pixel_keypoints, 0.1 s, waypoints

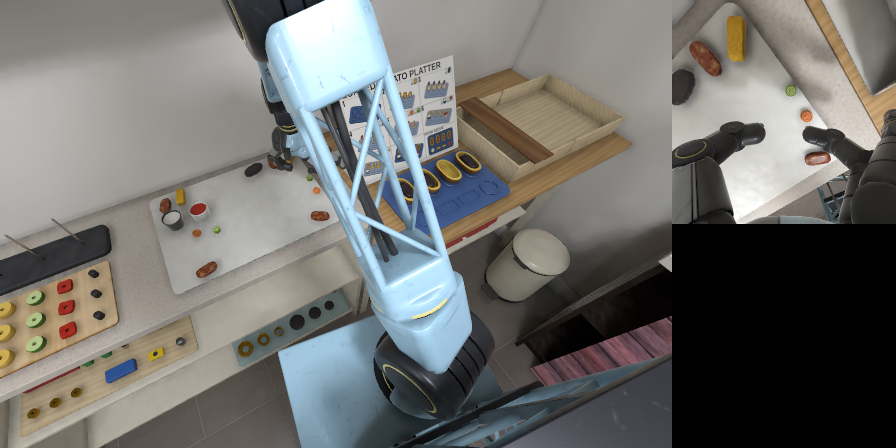R -107 -161 935, 4 48 88, 98 16 -13, 45, tips 0 -35 158, 30 125 157, 0 33 160, -30 125 157. Camera 762, 0 -57 -82

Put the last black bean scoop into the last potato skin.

R447374507446413506463418507t500500500i500500500m500500500r500499501
